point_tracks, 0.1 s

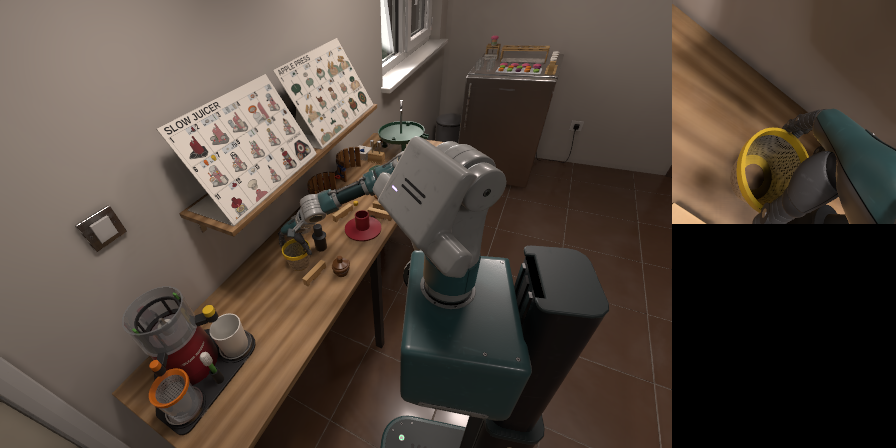R -144 84 1212, 12 76 64, -86 -24 45, 96, tips 15 -12 123, 24 104 125, 6 106 125, -10 40 66, -21 39 60. Base. Camera 1661, -12 -77 -63
0: (287.5, 220.9, 1.135)
1: (308.0, 251.1, 1.185)
2: (281.9, 242.2, 1.238)
3: (0.015, -0.012, 0.123)
4: (0.024, 0.104, 0.125)
5: (0.006, 0.106, 0.125)
6: (-0.010, 0.040, 0.066)
7: (-0.021, 0.039, 0.060)
base: (0.000, 0.000, 0.000)

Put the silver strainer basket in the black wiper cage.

0: (287.2, 220.9, 1.135)
1: (307.2, 250.9, 1.186)
2: (282.1, 242.3, 1.237)
3: (0.015, -0.008, 0.124)
4: (0.024, 0.097, 0.125)
5: (0.006, 0.101, 0.125)
7: (-0.022, 0.039, 0.059)
